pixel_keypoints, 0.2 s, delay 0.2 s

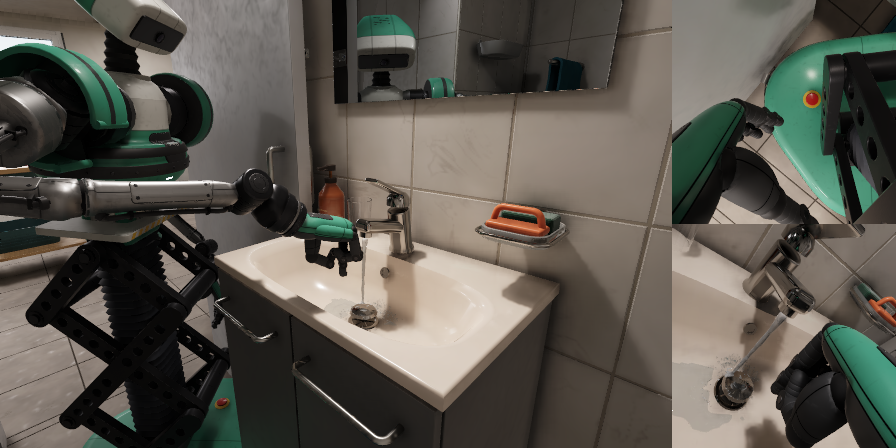R 12 83 628, 27 89 38, 89 -38 25, 0, tips 21 44 80, 17 47 124, 6 43 74, -10 40 66, -22 39 60. L -437 298 1138, -52 83 -19, -71 -55 -44, 96, tips 15 12 123, 21 -106 124, 4 -106 125, -13 -107 122, -28 -105 102. Camera 1161, -3 -96 -30

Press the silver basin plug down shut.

R497513541510601538520594538t500500500i500500500m500500500r500500500l500500500 L385589500
